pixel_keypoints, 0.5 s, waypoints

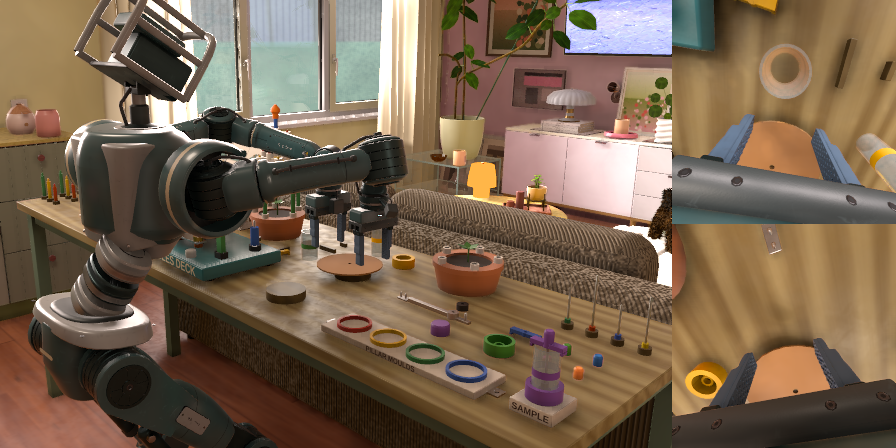R 87 78 1613, 0 96 26, -79 16 -59, 70. L -20 39 1749, -1 96 26, 79 -16 59, 70. Base. Camera 562, 0 -96 -26

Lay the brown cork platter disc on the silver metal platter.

R537487504 L491465504 B500500500
